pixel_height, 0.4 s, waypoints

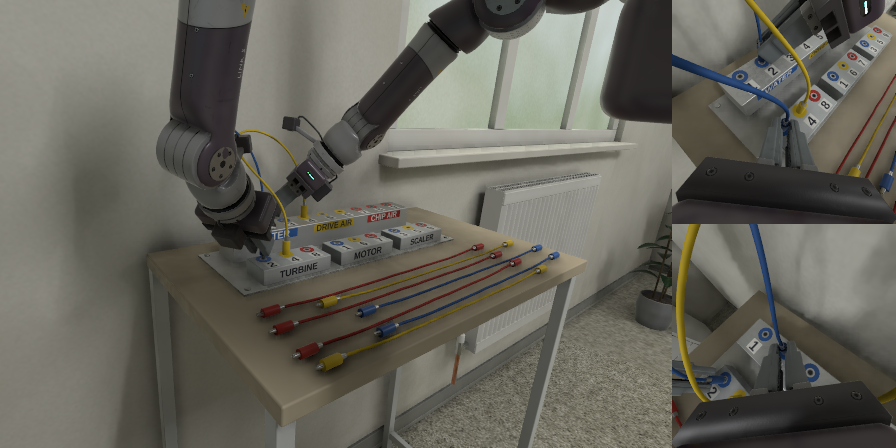R -108 204 716, -71 70 1, 3 1 100, 11. L -102 223 591, 18 70 69, 96 2 -28, 11. Base. Camera 284, 2 30 95, 100 -6 0

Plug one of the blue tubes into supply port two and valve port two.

R273222055499500494490 L259244057499500500489 B500500500
